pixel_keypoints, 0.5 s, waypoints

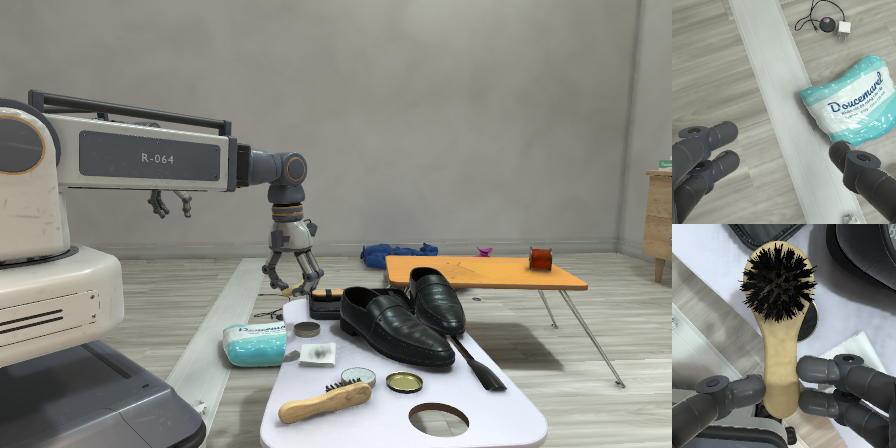R -85 137 860, 5 99 16, 86 5 -51, 19, tips 0 -20 129, 12 15 130, -12 16 131. L -474 -35 1285, 13 84 53, 95 5 -31, 64, tips 0 41 145, 12 -40 147, -12 -40 146. Camera 608, 0 -99 -14

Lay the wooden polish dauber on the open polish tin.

R442537526439622517449626526t500505498i500496499m500495498 L326427500352482499327480501t500501500i500500500m500499500
